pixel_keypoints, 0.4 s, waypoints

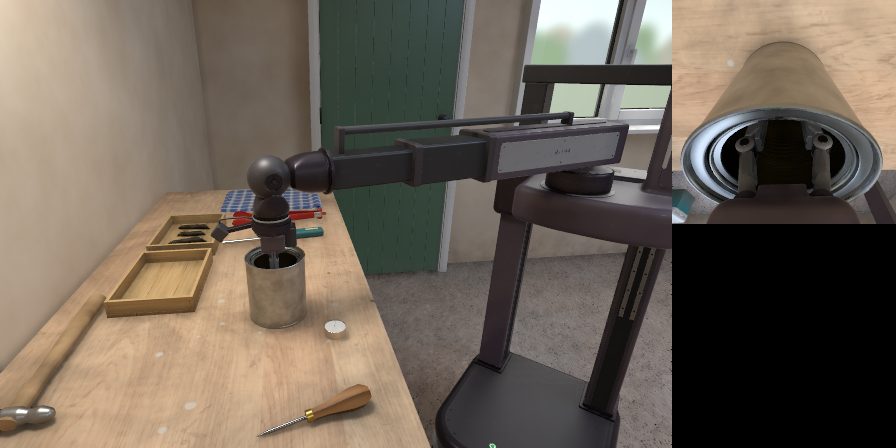R -113 103 753, 0 93 36, -16 -36 92, 31. Camera 1323, 0 -93 -37

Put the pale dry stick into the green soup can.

R432412450
